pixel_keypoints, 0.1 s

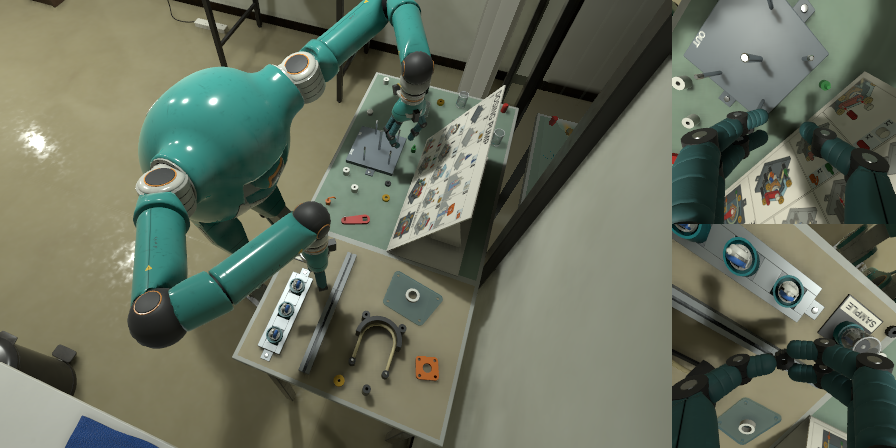R -44 113 950, 1 51 86, -27 -83 49, 9, tips 0 -15 129, 12 10 131, -12 11 131. L 188 -239 1131, 0 51 86, 94 -30 17, 30, tips 0 24 145, 12 -23 147, -12 -23 147. Base. Camera 965, 0 -51 -86

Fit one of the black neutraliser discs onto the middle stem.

R461559484466597488463585484t500503499i500497499m500498499 L572323500575367501557376499t500500500i500500500m500500500 B500500500
